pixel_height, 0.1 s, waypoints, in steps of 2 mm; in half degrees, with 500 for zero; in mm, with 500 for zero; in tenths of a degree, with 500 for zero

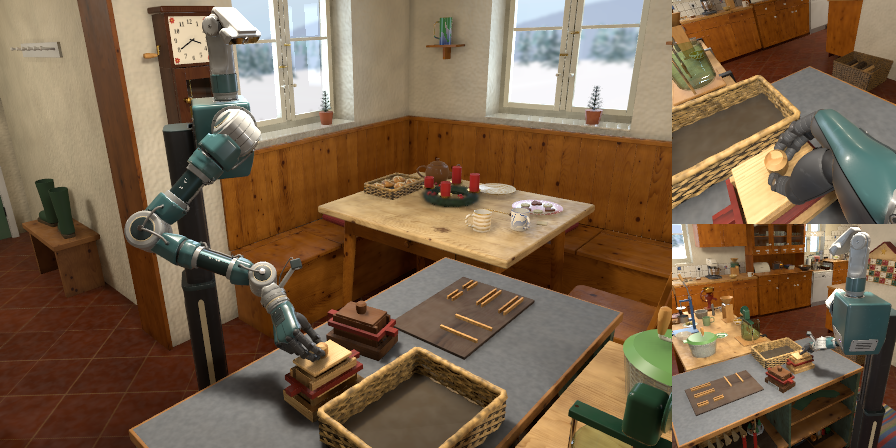R -70 701 1044, 69 72 -6, -9 0 -100, 23, tips 15 27 124, 23 65 125, 6 63 125, -10 43 56, -22 41 51. Base. Camera 1632, -1 35 94, 100 4 0

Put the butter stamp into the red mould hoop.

R318351460500500500486t502515496i499491497m500493498r500500500l501499500 B501500500
